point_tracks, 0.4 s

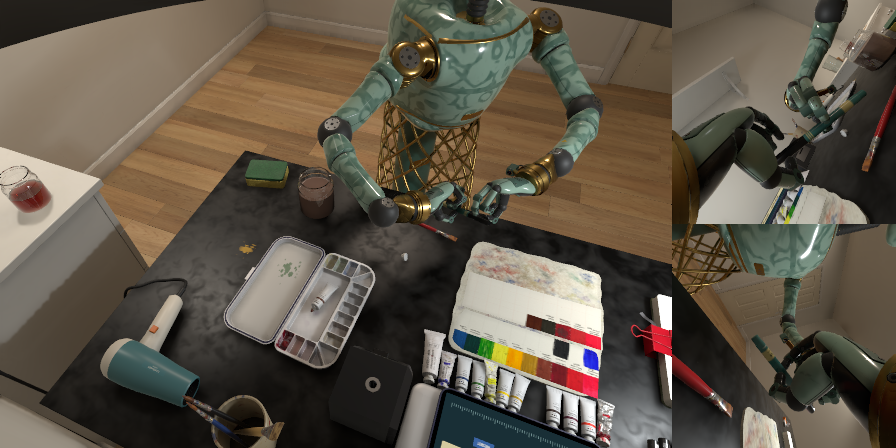R 259 -27 875, 71 45 53, 54 -84 0, 1, tips 15 29 90, 16 48 91, 5 37 53. L 283 -9 828, -52 83 21, 70 27 67, 17, tips 13 -18 90, 14 -60 92, 5 -36 62. Camera 1475, -2 -64 -77
0: (424.6, 180.8, 0.811)
1: (456.5, 214.2, 0.875)
2: (461.8, 205.8, 0.875)
3: (0.015, 0.029, 0.090)
4: (0.016, 0.048, 0.091)
5: (0.005, 0.037, 0.053)
10: (515.5, 166.1, 0.802)
11: (482.7, 220.9, 0.840)
12: (473.8, 215.7, 0.815)
13: (0.013, -0.018, 0.090)
14: (0.014, -0.060, 0.092)
15: (0.005, -0.036, 0.062)

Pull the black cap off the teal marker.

0: (424.6, 180.8, 0.811)
1: (456.6, 214.0, 0.875)
2: (461.8, 205.9, 0.875)
3: (0.015, 0.034, 0.088)
4: (0.016, 0.043, 0.089)
10: (513.2, 170.1, 0.804)
11: (480.6, 224.5, 0.842)
12: (471.8, 219.5, 0.817)
13: (0.013, -0.019, 0.090)
15: (0.005, -0.036, 0.063)
